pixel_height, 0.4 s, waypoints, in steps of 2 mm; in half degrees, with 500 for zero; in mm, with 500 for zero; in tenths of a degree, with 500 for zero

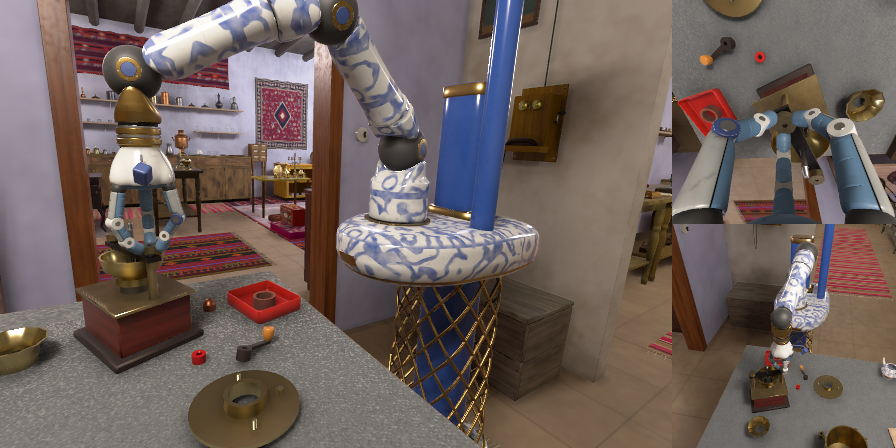R -290 162 545, 2 100 0, -100 2 3, 20, tips 0 -17 146, 16 9 146, -16 8 146. Base. Camera 1140, 1 22 98, 100 -4 0

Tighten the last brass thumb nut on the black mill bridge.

R148242488502607500485t500515493i481490489m519489489 B500500500
